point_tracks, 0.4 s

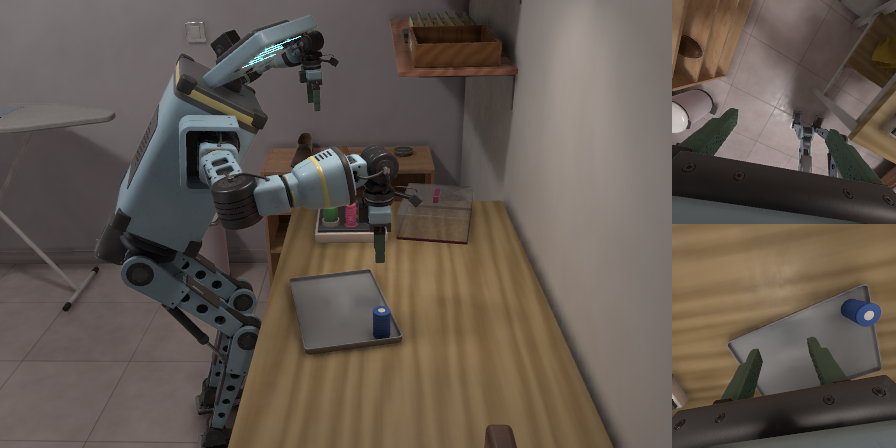R 98 60 1493, 3 90 43, -1 43 -90, 57. L -77 -418 2281, 4 91 42, 22 40 -89, 110. Base. Camera 828, -3 -91 -42
0: (378.0, 201.0, 1.442)
1: (377.5, 241.7, 1.528)
2: (379.2, 257.7, 1.458)
10: (310.9, 67.5, 2.230)
11: (316.6, 106.9, 2.223)
12: (309.5, 98.0, 2.339)
base: (0.000, 0.000, 0.000)

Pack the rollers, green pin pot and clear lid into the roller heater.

0: (379.8, 223.1, 1.356)
1: (379.1, 265.1, 1.443)
2: (381.1, 283.1, 1.372)
10: (310.9, 67.6, 2.230)
11: (316.6, 107.0, 2.223)
12: (309.5, 98.0, 2.339)
